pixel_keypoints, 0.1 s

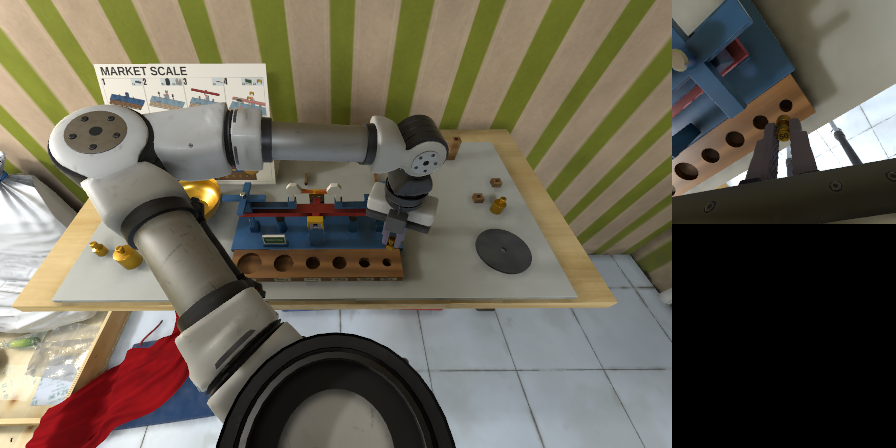R 113 30 569, 0 61 79, 93 29 -23, 13. Base. Head 0 52. Camera 586, 0 -61 -79

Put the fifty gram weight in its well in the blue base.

R563485560549536548558541554 E500500
